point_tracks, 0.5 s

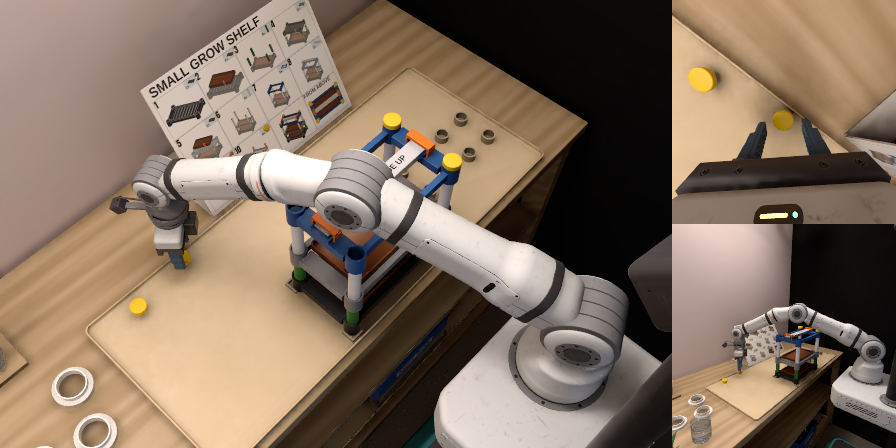R -298 51 1449, 0 55 83, -1 -83 55, 50. Base. Camera 1286, 0 -55 -83
0: (168.6, 214.7, 1.349)
1: (178.1, 265.4, 1.430)
2: (181.8, 234.4, 1.468)
base: (0.000, 0.000, 0.000)

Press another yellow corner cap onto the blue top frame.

0: (170.6, 220.5, 1.363)
1: (179.9, 270.4, 1.444)
2: (183.5, 239.6, 1.483)
